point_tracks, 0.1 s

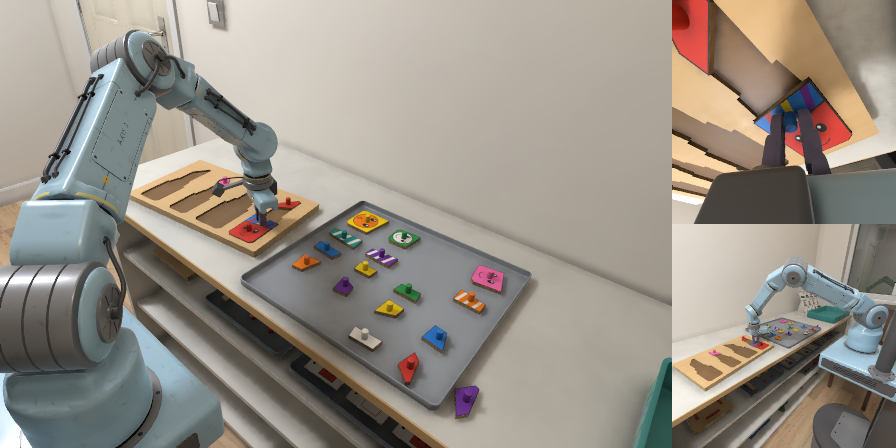R -188 -19 1106, -4 83 55, 47 50 -73, 15. Base. Camera 637, 4 -83 -55
0: (256.1, 171.6, 1.039)
1: (256.6, 211.8, 1.118)
2: (261.4, 218.7, 1.093)
base: (0.000, 0.000, 0.000)

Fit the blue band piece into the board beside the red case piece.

0: (255.8, 171.5, 1.041)
1: (255.4, 210.5, 1.124)
2: (261.8, 219.7, 1.090)
